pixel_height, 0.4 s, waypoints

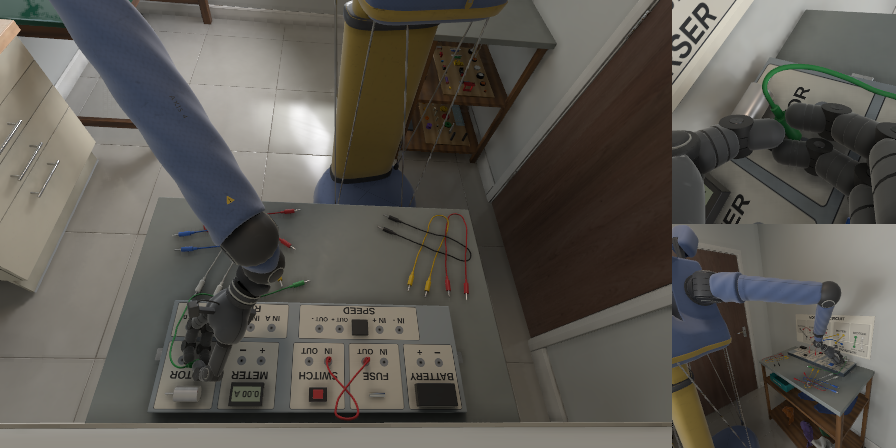R -223 736 103, -52 64 -57, -43 38 82, 0, tips 0 -11 159, 15 10 161, -15 2 157. Base. Camera 793, 7 86 51, 100 -8 0

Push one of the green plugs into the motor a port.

R196362055512498491500t500507496i500487491m500497499 B500500500
